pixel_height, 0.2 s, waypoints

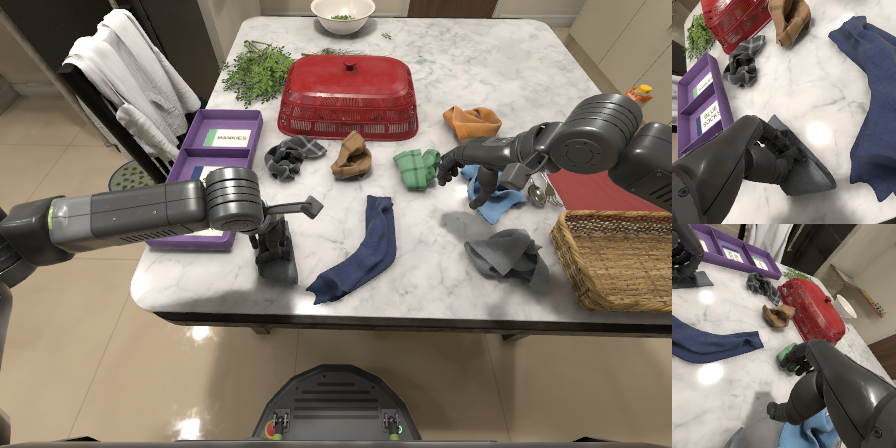R 231 429 356, 0 100 0, -57 0 82, 57, tips 15 11 124, 21 82 125, 4 83 125, -13 83 122, -27 85 109. L -120 530 281, 0 95 -31, 0 -31 -95, 0, tips 17 -42 123, 22 -58 126, 4 -56 126, -13 -50 121, -28 -52 109. Base. Head 0 52. Camera 561, 0 84 55, 100 0 0

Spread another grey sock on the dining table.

R459190132500500500499t500500500i500500500m500500500r500500500l500500500 L276250034481498500500t503472485i498520492m500509495r500500500l500500500 B500500500 E499499
